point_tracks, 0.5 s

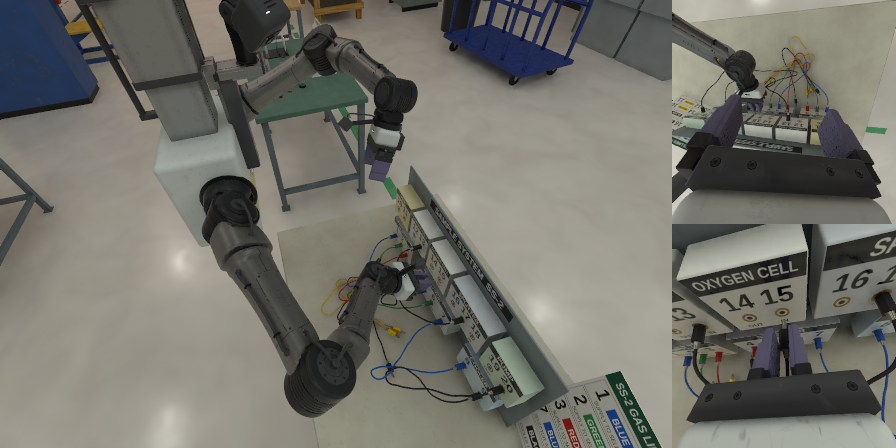R 249 164 917, 88 11 46, 25 71 -66, 15. L 95 -142 803, -22 84 50, -6 -52 85, 94. Base. Camera 1033, -6 -67 -74
0: (388.2, 279.3, 0.862)
1: (419.5, 275.6, 0.928)
2: (424.8, 285.6, 0.905)
10: (387.3, 118.3, 0.743)
11: (369.6, 158.4, 0.852)
12: (377.0, 175.4, 0.755)
base: (0.000, 0.000, 0.000)

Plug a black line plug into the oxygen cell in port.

0: (393.8, 277.4, 0.865)
1: (425.8, 275.9, 0.926)
2: (428.8, 281.7, 0.913)
10: (387.3, 118.4, 0.743)
11: (369.6, 158.5, 0.851)
12: (377.0, 175.5, 0.754)
